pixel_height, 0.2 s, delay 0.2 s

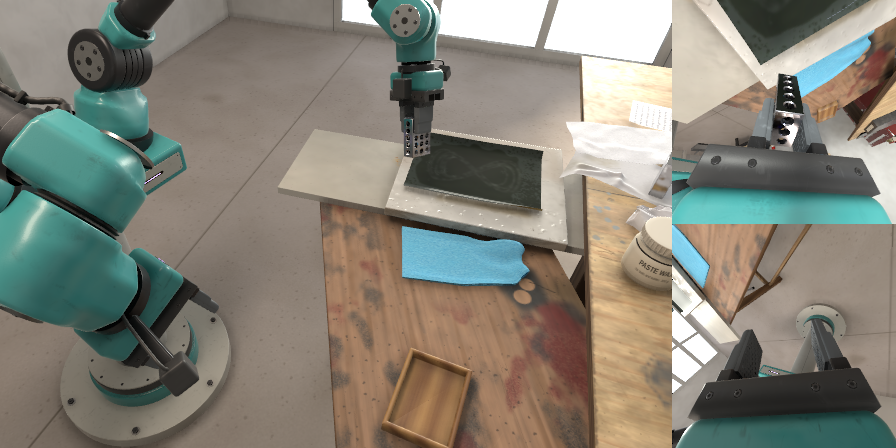R -169 440 301, 29 91 31, -54 42 -73, 62. L 161 495 811, 6 92 -40, 59 -35 -72, 25. Camera 680, 0 68 73, 100 0 0

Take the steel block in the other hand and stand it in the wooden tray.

R220303238521504482500 L409131205470517491475
